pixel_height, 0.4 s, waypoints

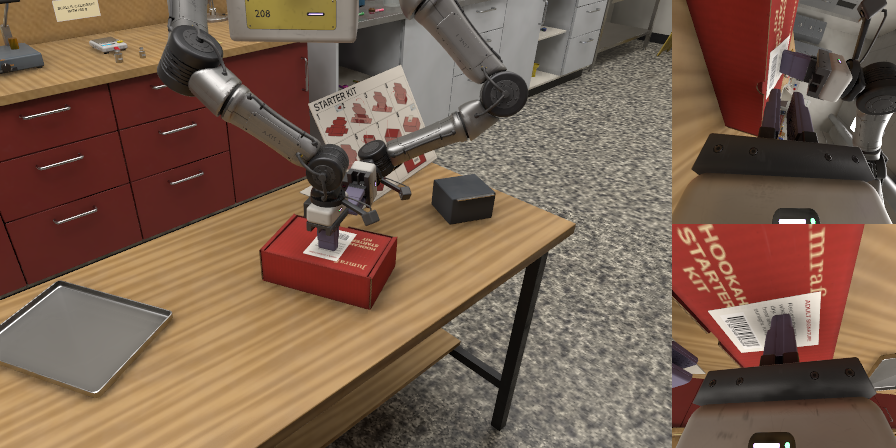R -18 648 956, -1 100 -1, -39 -1 -92, 0. L 32 627 1072, -38 22 -90, -9 -97 -21, 12. Base. Camera 740, 0 53 85, 100 0 0

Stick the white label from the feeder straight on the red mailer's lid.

R327243088500501501501 L351202116501500499500 B500500500
